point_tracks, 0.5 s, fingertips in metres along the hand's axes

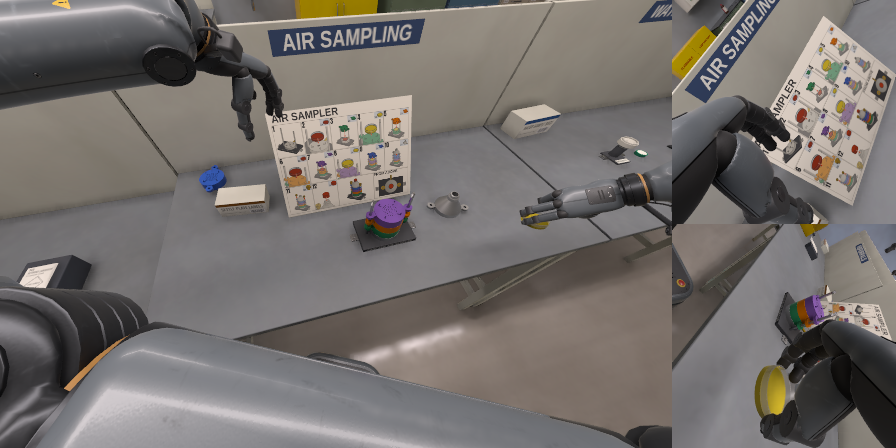R 513 -18 563, -7 22 97, -100 5 -8, 49, tips 16 14 123, 27 82 124, 6 77 124, -14 43 57. L -143 -202 434, 0 57 82, -37 76 -53, 70, tips 16 -3 124, 27 -90 125, 6 -90 125, -13 -40 67. Base. Camera 591, 0 -58 -81
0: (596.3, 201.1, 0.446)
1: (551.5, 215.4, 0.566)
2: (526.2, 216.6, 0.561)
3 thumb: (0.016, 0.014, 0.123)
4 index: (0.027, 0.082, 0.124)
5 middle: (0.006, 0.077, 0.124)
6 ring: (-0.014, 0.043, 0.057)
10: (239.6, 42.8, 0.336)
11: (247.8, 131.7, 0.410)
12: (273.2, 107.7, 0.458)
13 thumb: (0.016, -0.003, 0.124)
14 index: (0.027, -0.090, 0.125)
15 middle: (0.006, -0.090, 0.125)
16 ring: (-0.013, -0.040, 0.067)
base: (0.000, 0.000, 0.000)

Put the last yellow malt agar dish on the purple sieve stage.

0: (574.7, 193.8, 0.437)
1: (533.8, 207.8, 0.555)
2: (512.4, 202.2, 0.557)
3 thumb: (0.018, 0.025, 0.122)
4 index: (0.026, 0.075, 0.124)
5 middle: (0.006, 0.075, 0.124)
6 ring: (-0.013, 0.043, 0.057)
10: (239.3, 42.9, 0.335)
11: (247.6, 131.9, 0.410)
12: (273.0, 107.7, 0.458)
14 index: (0.028, -0.090, 0.125)
